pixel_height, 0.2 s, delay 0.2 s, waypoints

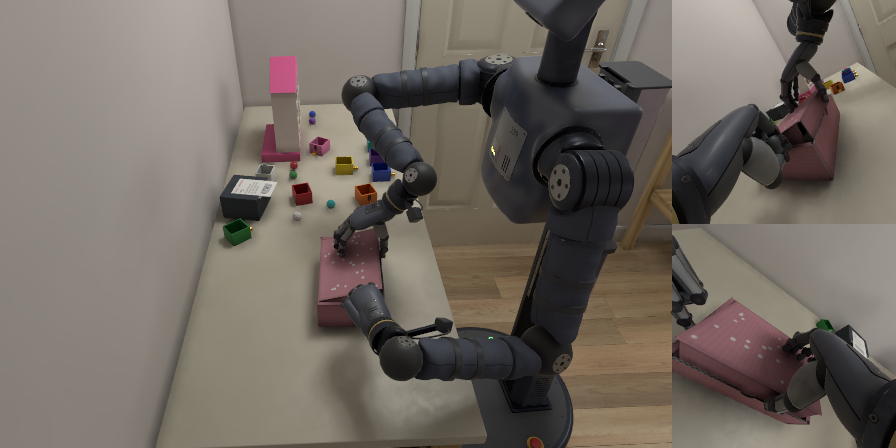R 49 754 857, -8 100 -5, -100 -8 1, 81, tips 15 1 125, 21 94 125, 4 99 124, -12 93 122, -28 91 109. L 49 770 706, -12 77 62, 37 62 -70, 0, tips 21 -44 80, 17 -49 125, 6 -44 74, -10 -40 67, -22 -38 60. Base. Camera 849, -1 62 79, 100 2 0

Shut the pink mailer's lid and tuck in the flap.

R372253090500500488497t500499500i500499501m500494501r500500500l500504498 L364311057497500496500t501500500i507529484m500500500r500500500l500500500 B500500500
